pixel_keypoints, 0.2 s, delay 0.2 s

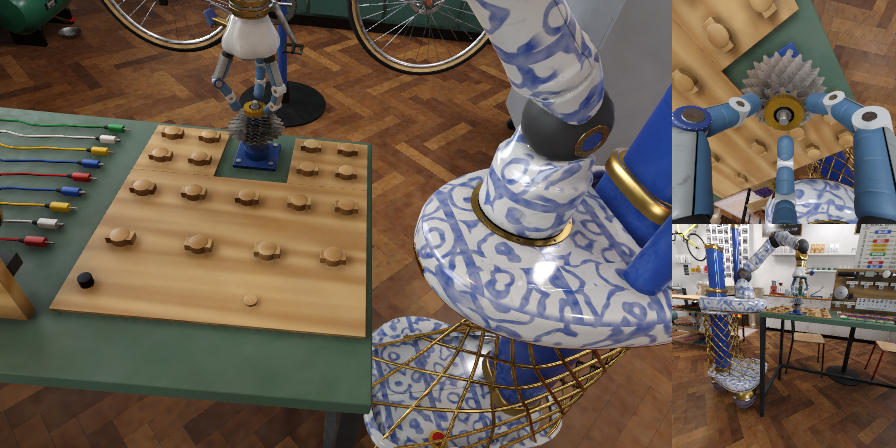R -142 -215 789, -8 70 71, 92 -23 33, 48, tips 0 -32 147, 28 15 147, -27 17 147. Base. Camera 1401, 8 -70 -71

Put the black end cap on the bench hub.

R406204472393315476429307475t500500500i500501500m499498500 B500500500
